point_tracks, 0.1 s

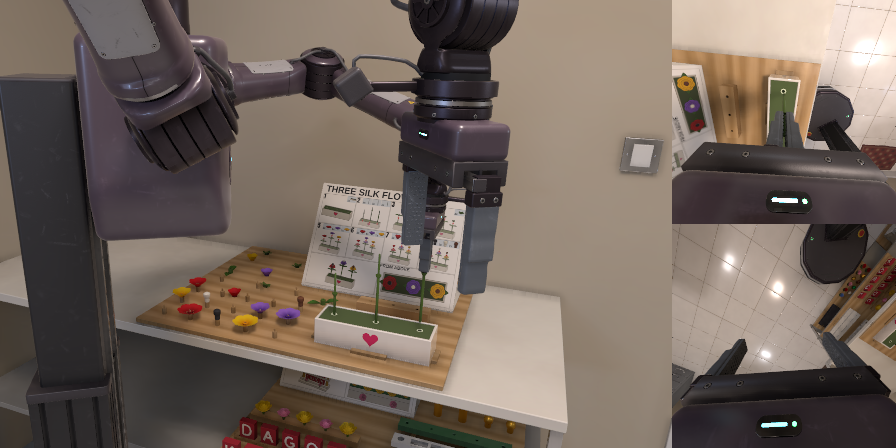R 93 26 488, -3 96 29, -26 -29 92, 110. L 183 85 1119, -3 96 29, -35 26 -90, 3. Base. Camera 622, 3 -96 -29
0: (450.6, 116.7, 0.453)
1: (474.4, 279.8, 0.429)
2: (409.9, 230.1, 0.548)
10: (428.7, 207.9, 1.084)
11: (422.7, 265.9, 1.109)
12: (424.9, 262.2, 1.130)
base: (0.000, 0.000, 0.000)

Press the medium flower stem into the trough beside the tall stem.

0: (451.1, 116.9, 0.454)
1: (474.6, 279.9, 0.429)
2: (410.0, 230.2, 0.548)
10: (428.6, 215.6, 1.089)
11: (422.8, 272.9, 1.115)
12: (424.7, 269.5, 1.133)
